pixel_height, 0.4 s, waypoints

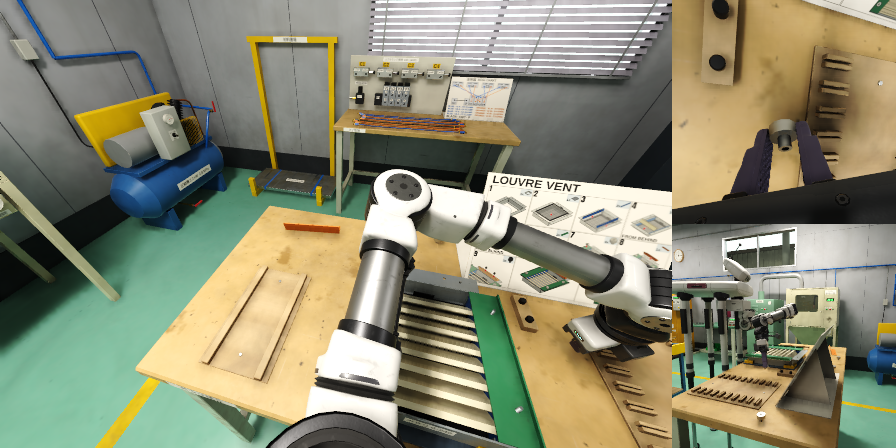R 497 483 221, 31 93 18, 94 -33 9, 24. Base. Head 0 39. Camera 550, 0 63 78, 100 0 0

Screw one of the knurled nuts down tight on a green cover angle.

R587343068559541500476 B500500500
